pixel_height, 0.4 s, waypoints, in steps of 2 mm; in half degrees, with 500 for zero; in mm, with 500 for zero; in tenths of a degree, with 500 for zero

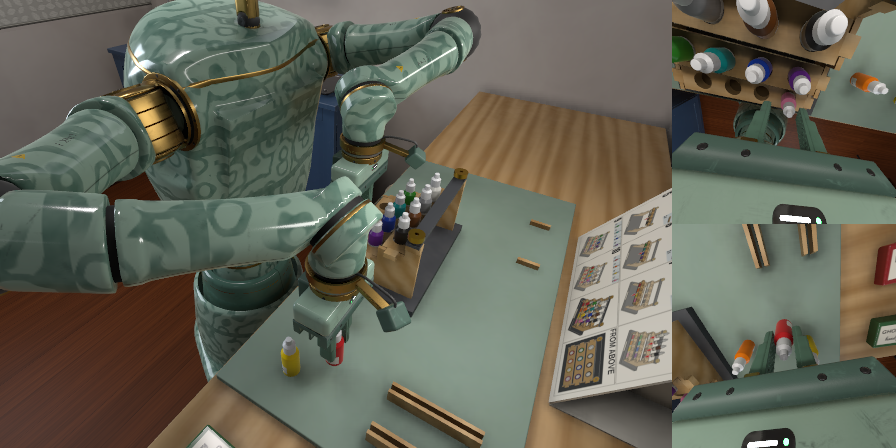R 6 448 303, 0 100 0, -53 0 -85, 24. L 45 410 535, 0 100 0, -52 0 -85, 36. Base. Camera 1347, 1 63 78, 100 -2 0

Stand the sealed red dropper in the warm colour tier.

R351267484500499500494 L390169495500499500500 B500500500
